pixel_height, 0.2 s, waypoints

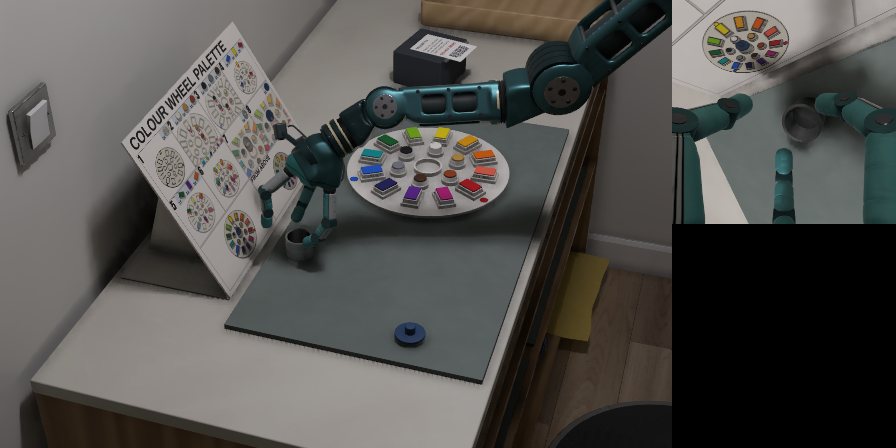R -98 1049 1458, -39 91 -11, 88 41 25, 66, tips 0 -41 152, 35 20 153, -36 21 152. Base. Camera 1121, -1 58 81, 100 3 0

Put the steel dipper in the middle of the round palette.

R289229060500500500501t500500500i500500500m500500500 B500500500
